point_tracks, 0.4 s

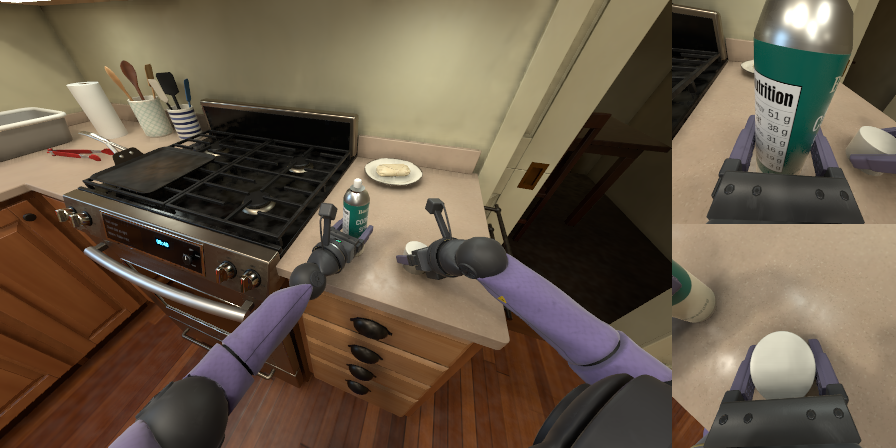R 174 72 504, -23 12 97, 95 -21 25, 52. L 46 5 508, 53 -53 66, 85 35 -40, 53. Camera 1318, 0 -76 -65
0: (451.0, 256.2, 0.388)
1: (398.2, 258.8, 0.496)
2: (425.8, 251.0, 0.513)
10: (325.7, 258.9, 0.429)
11: (369.8, 230.8, 0.493)
12: (341.6, 219.6, 0.523)

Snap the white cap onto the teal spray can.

0: (451.4, 254.6, 0.386)
1: (398.8, 257.5, 0.493)
2: (425.4, 250.0, 0.511)
10: (325.6, 258.8, 0.429)
11: (369.1, 230.5, 0.494)
12: (342.0, 219.7, 0.522)
